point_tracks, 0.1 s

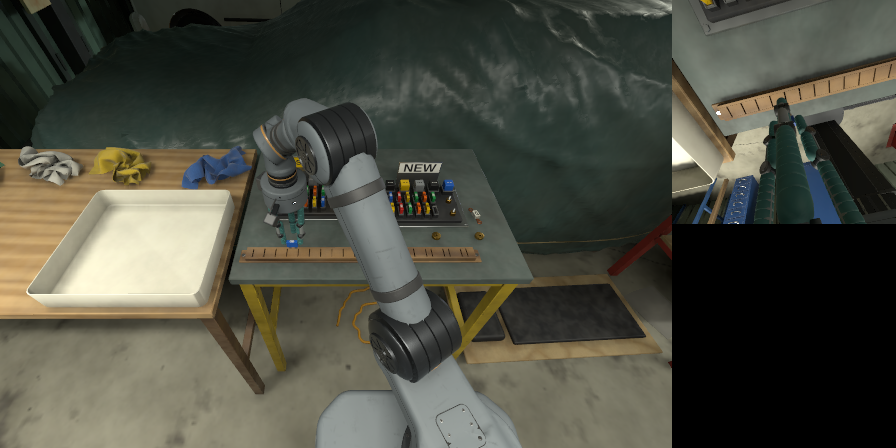R -116 31 845, 0 66 75, 87 -36 32, 34. Base. Head 0 49. Camera 755, 0 -66 -75
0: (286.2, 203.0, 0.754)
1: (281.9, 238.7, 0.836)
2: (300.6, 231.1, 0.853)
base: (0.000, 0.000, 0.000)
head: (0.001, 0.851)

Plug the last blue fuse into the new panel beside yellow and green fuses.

0: (301.7, 194.0, 0.751)
1: (296.9, 229.6, 0.836)
2: (313.3, 224.8, 0.847)
